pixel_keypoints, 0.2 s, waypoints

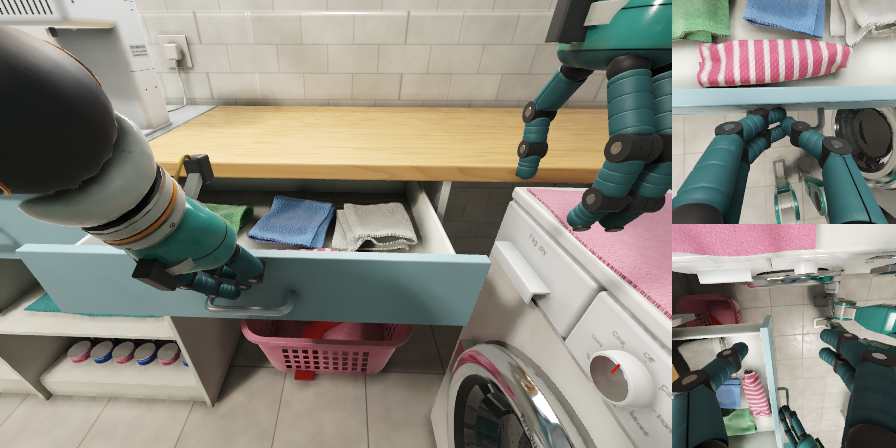R 190 -35 243, 0 86 51, -5 51 -86, 80, tips 0 -49 145, 12 47 147, -12 48 147. L -116 67 332, 13 50 86, 99 0 -16, 0, tips 0 4 145, 12 -6 146, -12 -4 146. Base. Head 0 33. Camera 1063, 0 -84 -54

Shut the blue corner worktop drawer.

R794178504688409509767481493t500500500i500500500m500500500 L351487587416562561398561563t500498499i500501501m500502499 B500500500
